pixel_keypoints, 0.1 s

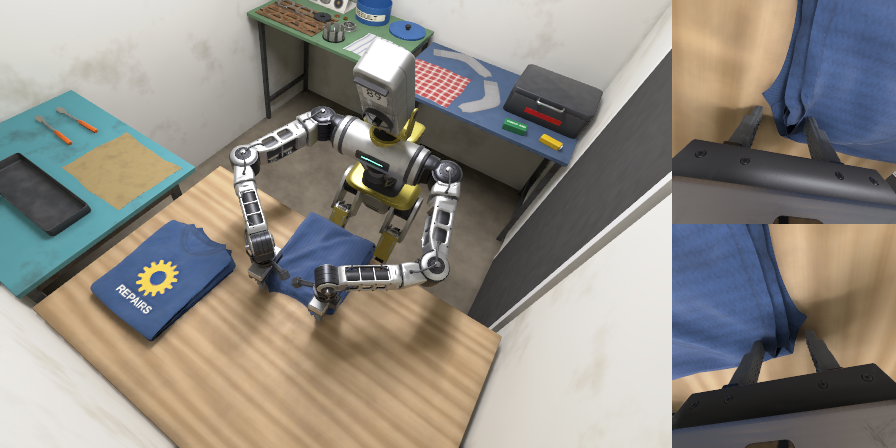R -216 172 1149, -6 57 82, -48 70 -52, 58. L -37 260 1104, -6 57 82, 49 -70 52, 58. Base. Camera 1841, 8 -59 -80

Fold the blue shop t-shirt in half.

R427552499438565499424593499 L487603499492611499479642499 B500500500
